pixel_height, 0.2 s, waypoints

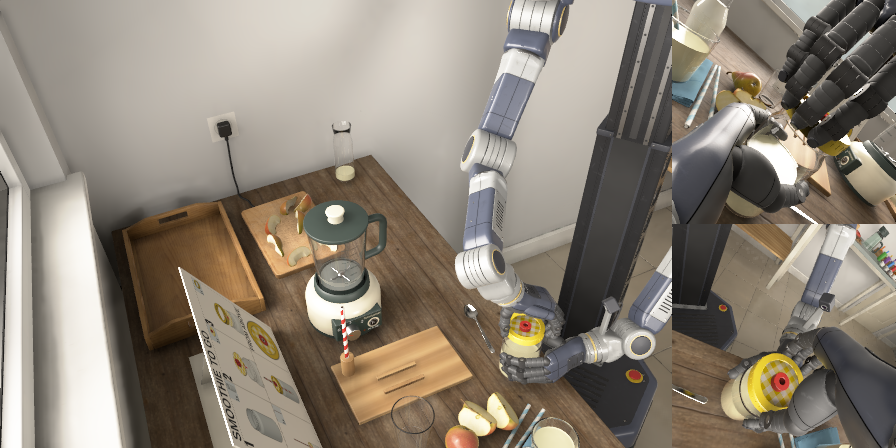R 301 933 776, 0 100 0, 98 0 20, 66, tips 16 7 125, 21 88 125, 4 87 125, -12 82 121, -27 83 109. L 285 1005 788, -86 16 48, 50 7 86, 56, tips 19 -11 124, 20 -83 124, 4 -82 125, -13 -85 122, -28 -91 109. Base. Camera 1067, -5 64 77, 100 7 0

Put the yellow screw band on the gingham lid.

R524326134501508500485t503542491i499475497m500484498r500500500 L511345063500500500485t500455487i500523497m501514497r500506499l501503501 B500500500
